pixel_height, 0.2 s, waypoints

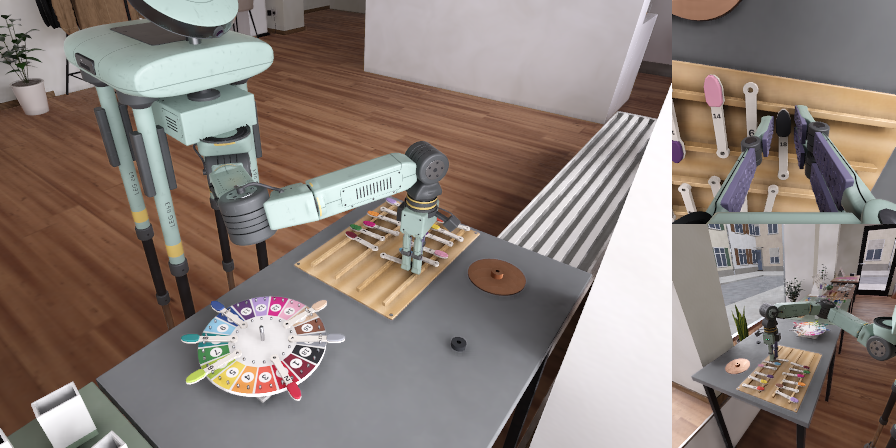R 175 660 843, 0 100 0, -53 0 -85, 24. Base. Camera 690, 0 55 83, 100 1 0

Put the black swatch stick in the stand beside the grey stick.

R414260028500501499500 B500500500
